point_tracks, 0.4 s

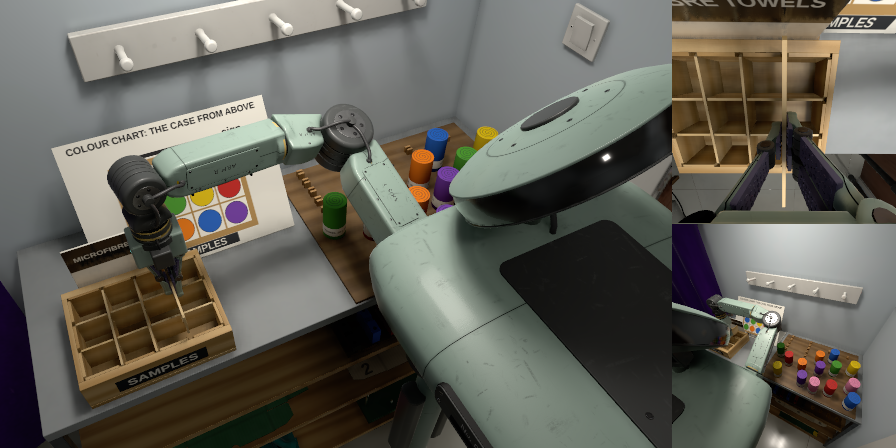R -299 110 987, -2 68 73, 89 -32 32, 3. Base. Camera 1709, 2 -68 -73
0: (155.3, 239.8, 0.899)
1: (163.8, 285.7, 0.983)
2: (176.5, 281.1, 0.990)
base: (0.000, 0.000, 0.000)

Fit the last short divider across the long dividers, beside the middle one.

0: (156.4, 244.4, 0.906)
1: (166.1, 288.9, 0.991)
2: (176.9, 284.9, 0.997)
